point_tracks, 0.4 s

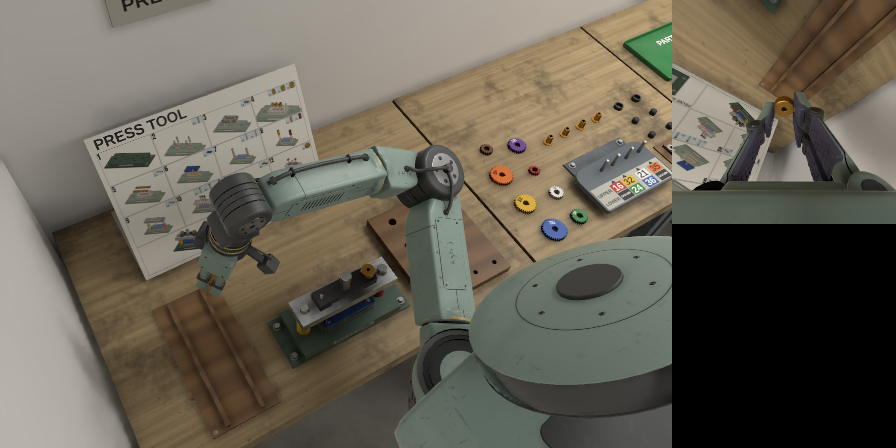R -206 89 1036, -31 47 83, -33 76 -55, 24. Base. Camera 1931, 6 -57 -82
0: (225.2, 244.6, 0.937)
1: (219.4, 265.2, 1.048)
2: (208.1, 286.0, 1.024)
base: (0.000, 0.000, 0.000)

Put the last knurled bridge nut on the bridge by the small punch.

0: (259.7, 234.5, 0.931)
1: (243.3, 268.4, 1.028)
2: (243.6, 278.7, 1.017)
